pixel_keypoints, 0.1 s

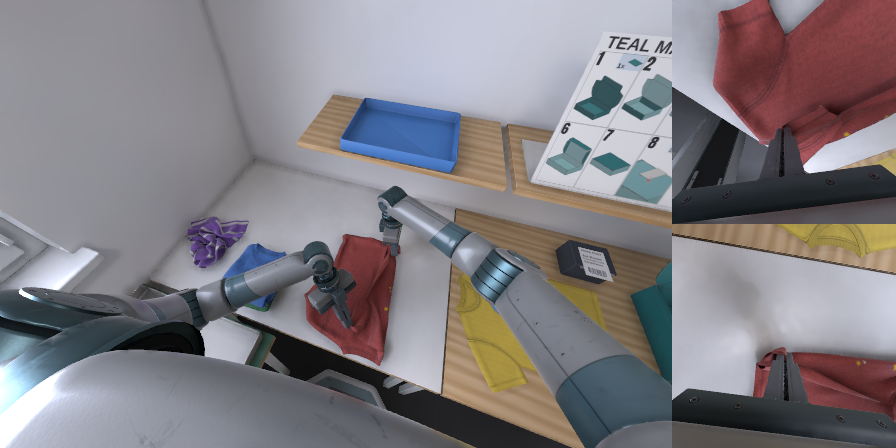R 218 101 905, 20 65 74, -32 75 -58, 3. L 34 300 746, 31 82 48, 76 -52 40, 3. Base. Head 18 52. Camera 1594, 0 -61 -79

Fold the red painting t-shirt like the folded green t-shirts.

R557509499558537496557541503 L498604497514639499506650494
